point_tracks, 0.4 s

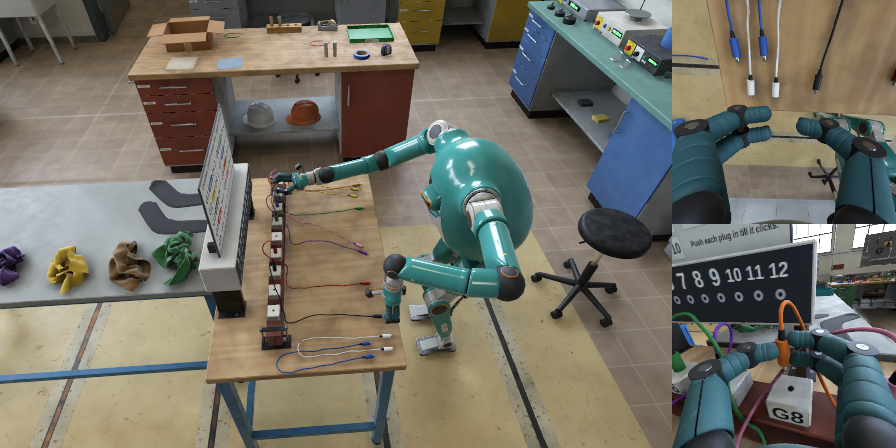R -264 -158 1788, -95 23 -23, -33 -64 69, 7, tips 0 -13 128, 12 11 130, -12 11 130. L 171 288 1381, 1 71 70, -7 -70 71, 24, tips 0 21 130, 12 -20 131, -12 -20 130. Base. Camera 1300, -1 -71 -70
0: (299.6, 179.5, 1.816)
1: (272.7, 187.2, 1.778)
2: (271.3, 183.5, 1.797)
3: (0.000, -0.013, 0.128)
4: (0.012, 0.011, 0.130)
5: (-0.012, 0.011, 0.130)
10: (391.1, 289.5, 1.297)
11: (386.8, 306.0, 1.397)
12: (388.9, 317.6, 1.366)
13: (0.000, 0.021, 0.130)
14: (0.012, -0.020, 0.131)
15: (-0.012, -0.020, 0.130)
base: (0.000, 0.000, 0.000)

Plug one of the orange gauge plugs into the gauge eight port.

0: (300.6, 180.0, 1.824)
1: (273.7, 187.0, 1.788)
2: (272.6, 184.2, 1.802)
3: (0.000, 0.005, 0.116)
4: (0.012, -0.005, 0.121)
5: (-0.012, -0.004, 0.121)
10: (391.0, 289.5, 1.297)
11: (386.8, 306.0, 1.397)
12: (388.8, 317.5, 1.366)
15: (-0.012, -0.020, 0.131)
